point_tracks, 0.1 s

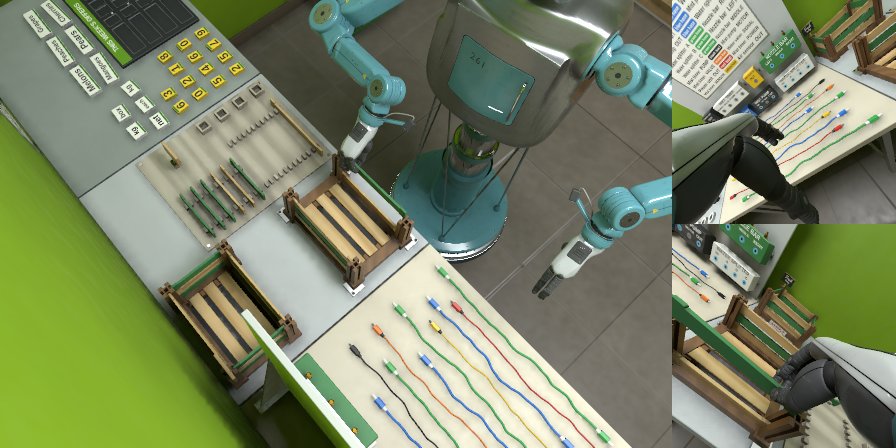R 51 -150 1488, 2 46 89, -75 59 -29, 1, tips 15 39 124, 24 54 125, 6 55 125. L 488 109 1317, 0 38 92, 64 -71 29, 96, tips 15 12 123, 21 -106 124, 4 -106 125. Base. Camera 1476, 0 -38 -92
0: (355.7, 136.7, 1.381)
1: (358.0, 162.0, 1.491)
2: (351.9, 166.6, 1.485)
3: (0.015, 0.039, 0.124)
4: (0.024, 0.054, 0.125)
5: (0.006, 0.055, 0.125)
10: (571.5, 253.6, 1.206)
11: (564.9, 252.7, 1.334)
12: (537.5, 290.3, 1.300)
13: (0.015, 0.012, 0.123)
14: (0.021, -0.106, 0.124)
15: (0.004, -0.106, 0.125)
base: (0.000, 0.000, 0.000)

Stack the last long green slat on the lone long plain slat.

0: (355.4, 137.7, 1.388)
1: (357.6, 162.9, 1.497)
2: (351.8, 167.3, 1.492)
3: (0.017, 0.054, 0.118)
4: (0.022, 0.046, 0.122)
5: (0.006, 0.048, 0.122)
10: (571.5, 253.8, 1.206)
11: (564.9, 252.8, 1.334)
12: (537.5, 290.5, 1.300)
